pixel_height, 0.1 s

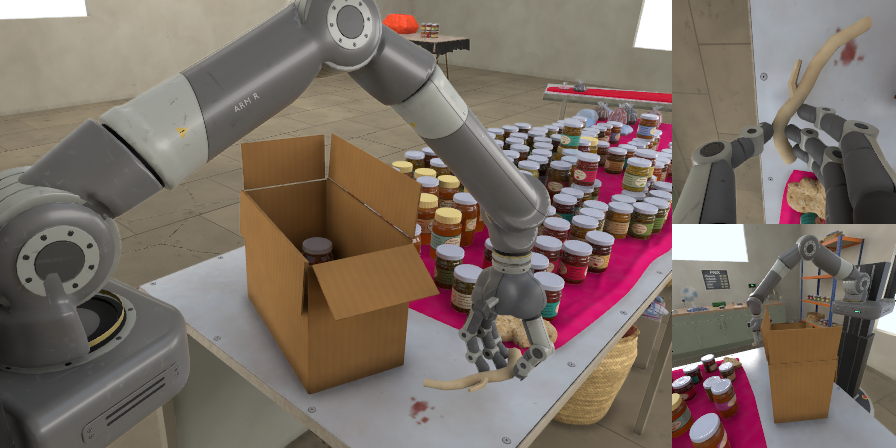R 301 592 751, 8 99 -9, -68 12 72, 14, tips 0 -26 175, 30 26 178, 0 11 178, -30 25 177. Camera 687, 1 41 91, 100 -2 0

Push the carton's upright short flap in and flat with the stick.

R511338127499515501487t500522491i500487496m500487494r500489497
